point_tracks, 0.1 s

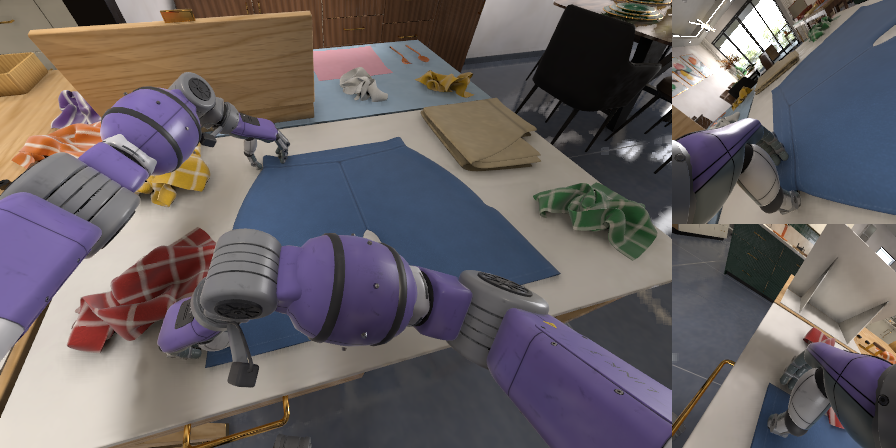R -184 189 396, 3 61 79, -100 8 -2, 45, tips 15 17 124, 20 77 125, 4 78 125, -12 76 122. L -169 -161 668, 2 52 86, -91 36 -20, 46, tips 15 -16 124, 21 -77 125, 4 -77 125, -12 -76 122. Base. Head 8 52. Camera 1244, 0 -62 -79
0: (172.6, 322.4, 0.301)
1: (235.7, 344.5, 0.397)
2: (192.6, 348.5, 0.396)
3: (0.015, 0.017, 0.124)
4: (0.020, 0.077, 0.125)
5: (0.004, 0.078, 0.125)
6: (-0.012, 0.076, 0.122)
10: (256.3, 120.5, 0.566)
11: (256.9, 164.4, 0.662)
12: (281.6, 156.3, 0.675)
13: (0.015, -0.016, 0.124)
14: (0.021, -0.077, 0.125)
15: (0.004, -0.077, 0.125)
16: (-0.012, -0.076, 0.122)
base: (0.000, 0.000, 0.000)
head: (0.141, 0.908)

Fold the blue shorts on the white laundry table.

0: (177.1, 321.9, 0.305)
1: (229.3, 345.1, 0.400)
2: (206.0, 347.2, 0.399)
3: (0.017, 0.040, 0.119)
4: (0.020, 0.063, 0.123)
5: (0.004, 0.071, 0.124)
6: (-0.012, 0.072, 0.122)
10: (257.9, 122.0, 0.569)
11: (264.3, 163.5, 0.669)
12: (277.1, 159.2, 0.676)
13: (0.017, -0.042, 0.119)
14: (0.021, -0.063, 0.123)
15: (0.004, -0.070, 0.124)
16: (-0.012, -0.072, 0.122)
